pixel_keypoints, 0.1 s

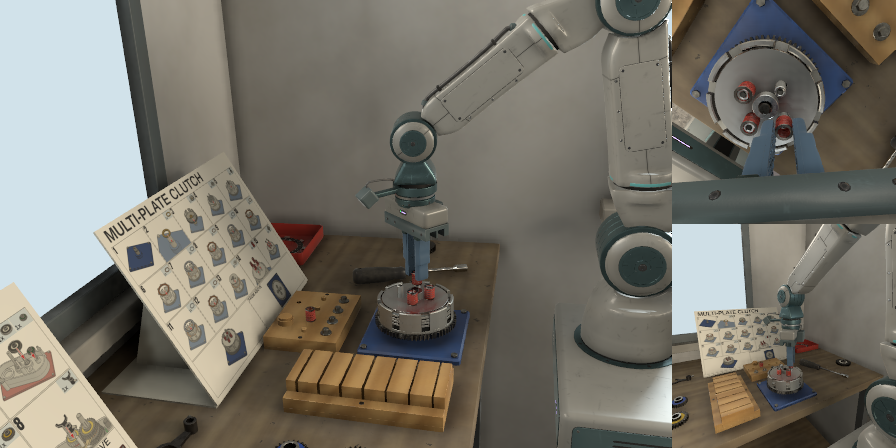R 133 76 1121, 6 93 35, -50 -28 82, 16. Base. Camera 1402, -6 -93 -35

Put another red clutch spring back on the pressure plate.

R578469502585576504574567500 B500500500
